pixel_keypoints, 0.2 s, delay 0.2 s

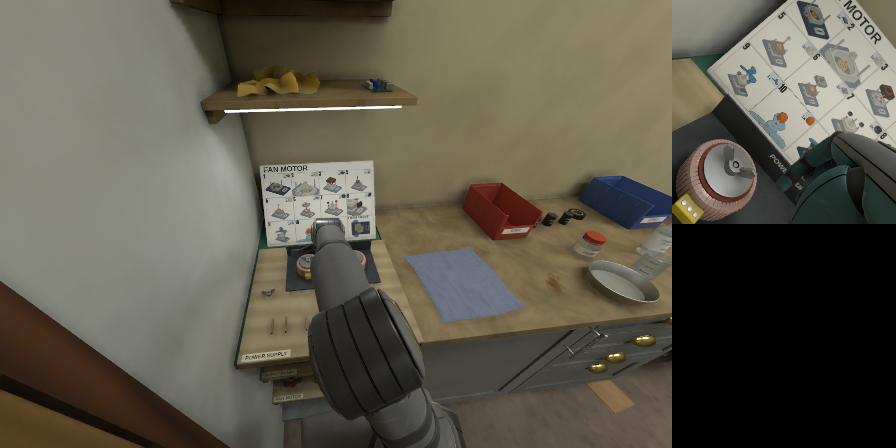R -46 96 714, 0 76 65, -14 -64 75, 21, tips 13 16 105, 13 63 106, 5 37 62. Base. Camera 625, 0 -79 -62

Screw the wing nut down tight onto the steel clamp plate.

R443511443451564451448552442t500501500i500498500m500500500 B500500500
